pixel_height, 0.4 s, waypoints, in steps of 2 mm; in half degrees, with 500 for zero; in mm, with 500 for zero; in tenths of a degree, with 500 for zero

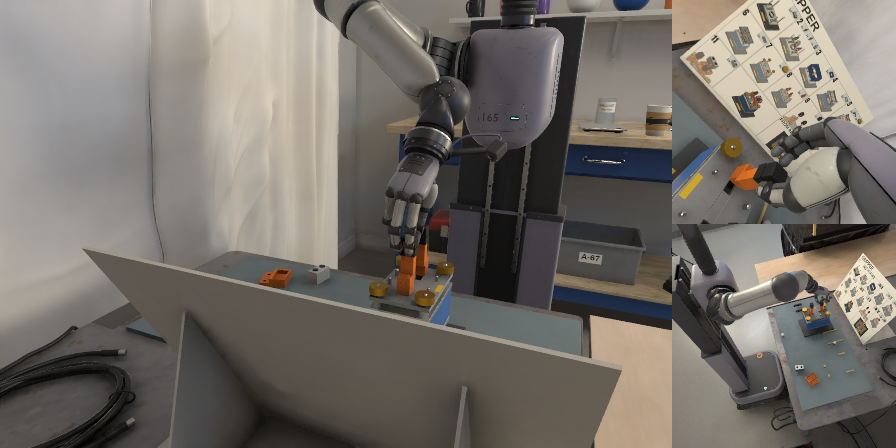R 97 218 600, -8 100 1, -50 -3 -86, 27, tips 12 19 105, 20 59 106, 5 58 106, -8 34 53. Base. Camera 1146, 0 31 95, 100 0 0

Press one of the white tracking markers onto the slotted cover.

R409225475500500500499t500501500i500500500m500500500r500499502 B500500500
